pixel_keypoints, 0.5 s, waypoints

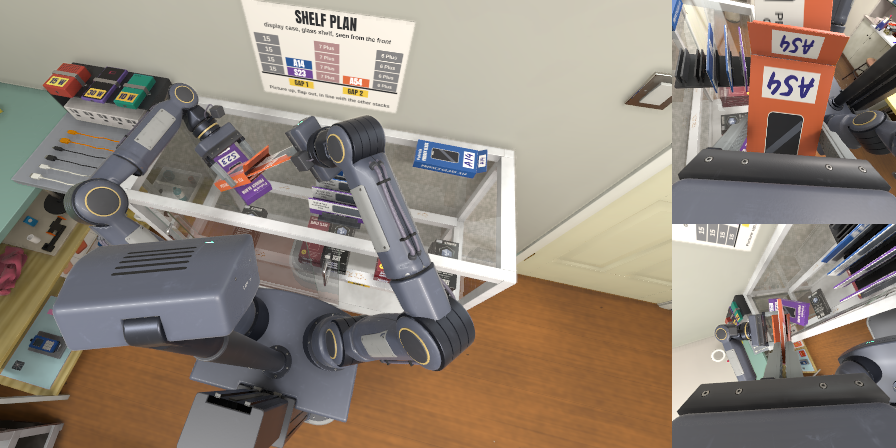R -88 -146 661, -53 -10 84, 52 75 41, 5. L -249 -143 853, 61 72 32, -52 67 -53, 92. Base. Camera 1949, -1 -45 -90

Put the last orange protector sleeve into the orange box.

R449418565431410564436420560 L376366499395437502421404496 B500500500
